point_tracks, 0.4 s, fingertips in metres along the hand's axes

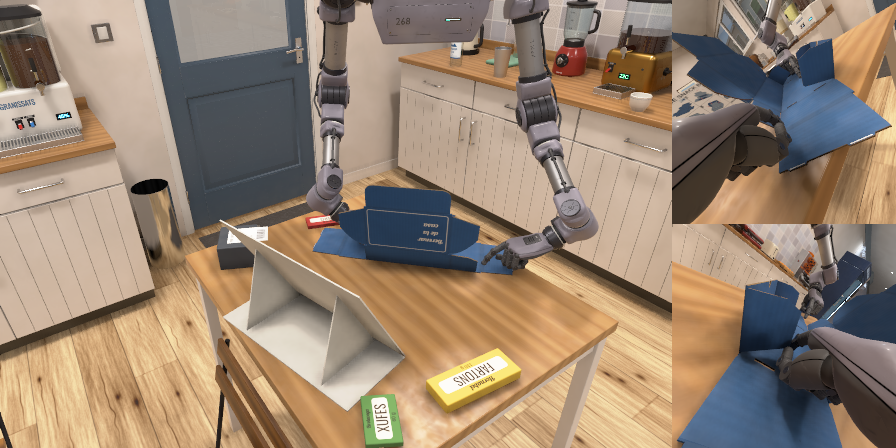R 110 70 1473, 28 86 43, 90 -7 -44, 0, tips 33 78 94, 26 110 121, 5 40 64, -11 37 59, -27 36 54. L 468 126 1326, -23 82 52, 97 23 7, 0, tips 33 -78 94, 27 -110 121, 5 -41 64, -11 -38 59, -27 -36 55. Base. Camera 810, -4 -86 -51
0: (360.9, 211.9, 1.421)
1: (368.0, 246.4, 1.478)
2: (374.1, 246.0, 1.469)
3 thumb: (0.033, 0.078, 0.094)
4 index: (0.026, 0.110, 0.121)
5 middle: (0.005, 0.040, 0.064)
6 ring: (-0.011, 0.037, 0.059)
7 little: (-0.027, 0.036, 0.054)
10: (525.4, 233.4, 1.264)
11: (509.7, 269.9, 1.327)
12: (502.8, 268.3, 1.326)
13 thumb: (0.033, -0.078, 0.094)
14 index: (0.027, -0.110, 0.121)
15 middle: (0.005, -0.041, 0.064)
16 ring: (-0.011, -0.038, 0.059)
17 little: (-0.027, -0.036, 0.055)
base: (0.000, 0.000, 0.000)

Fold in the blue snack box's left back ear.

0: (362.7, 213.8, 1.430)
1: (367.5, 247.9, 1.489)
2: (373.7, 247.9, 1.481)
4 index: (0.024, 0.087, 0.127)
6 ring: (-0.011, 0.037, 0.060)
10: (511.1, 238.9, 1.241)
11: (498.0, 276.7, 1.301)
12: (490.9, 275.7, 1.299)
13 thumb: (0.033, -0.078, 0.095)
14 index: (0.026, -0.111, 0.121)
17 little: (-0.027, -0.036, 0.054)
